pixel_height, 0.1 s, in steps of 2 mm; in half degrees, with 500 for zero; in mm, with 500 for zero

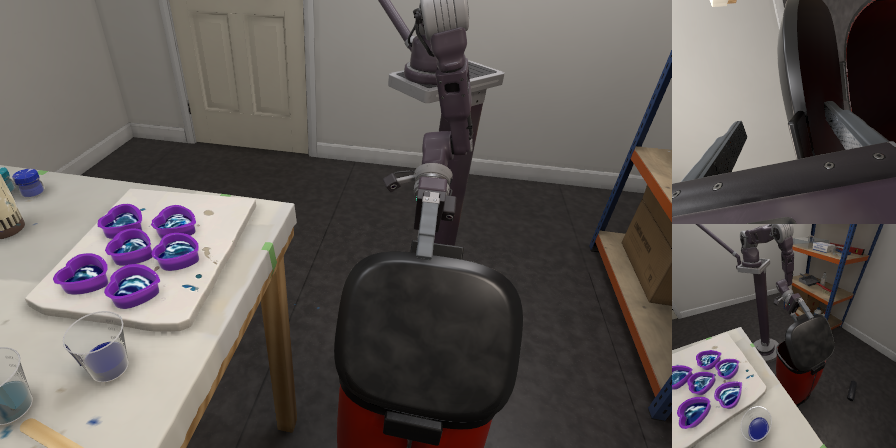R 147 500 577, -20 44 -88, 10 90 42, 98. Camera 1331, 0 58 81, 100 0 0

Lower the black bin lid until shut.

R421262400511500498500
